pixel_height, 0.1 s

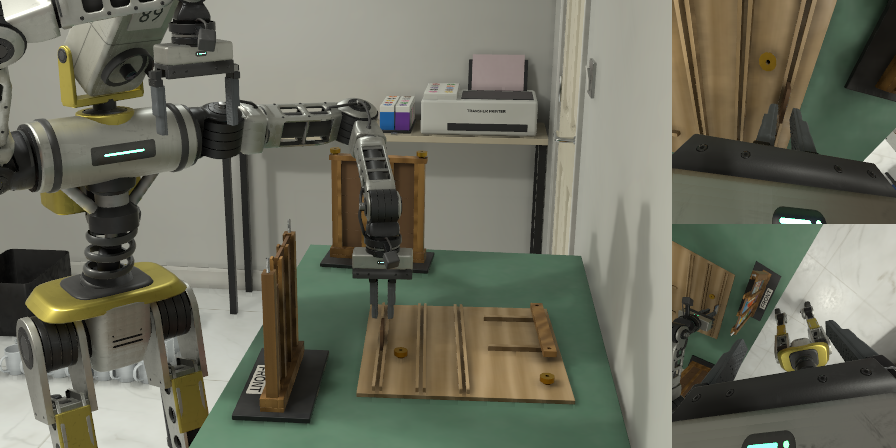R -216 273 1400, 0 100 0, -81 0 -58, 110. L 80 684 1619, 0 100 0, -100 0 10, 19. Base. Camera 762, 0 30 95, 100 1 0

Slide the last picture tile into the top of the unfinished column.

R197121489 L382320056500500500500 B500500500
